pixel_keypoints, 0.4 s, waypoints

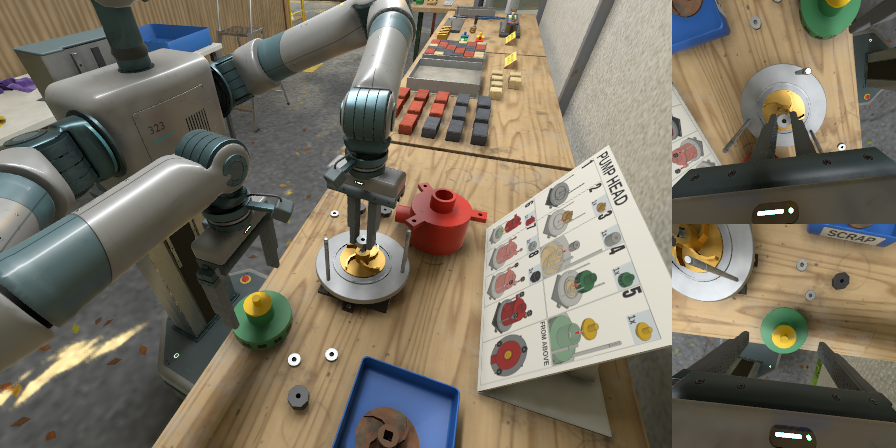R -147 115 593, 3 74 67, -36 63 -69, 128. L 54 31 668, 2 74 67, -87 -31 38, 24. Base. Camera 586, -2 -75 -67

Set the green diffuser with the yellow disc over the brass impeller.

R402523500 L528456514521525505531530518 B499500500
